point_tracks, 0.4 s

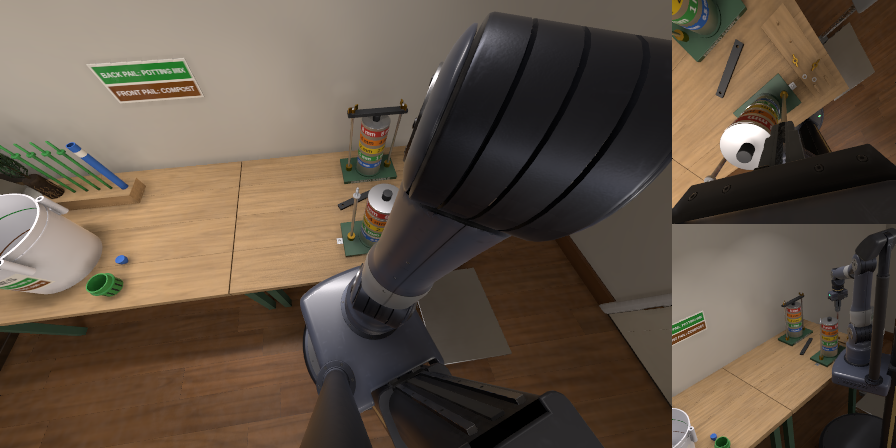R 224 -105 588, 0 49 87, 97 22 -13, 7. Base. Head -23 61. Camera 1555, 0 -49 -87
0: (438.7, 147.2, 0.483)
1: (415.0, 181.9, 0.589)
2: (425.5, 184.0, 0.586)
base: (0.000, 0.000, 0.000)
head: (-0.394, 1.059)

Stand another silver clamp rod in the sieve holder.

0: (438.6, 147.1, 0.483)
1: (418.3, 180.2, 0.593)
2: (422.2, 185.9, 0.583)
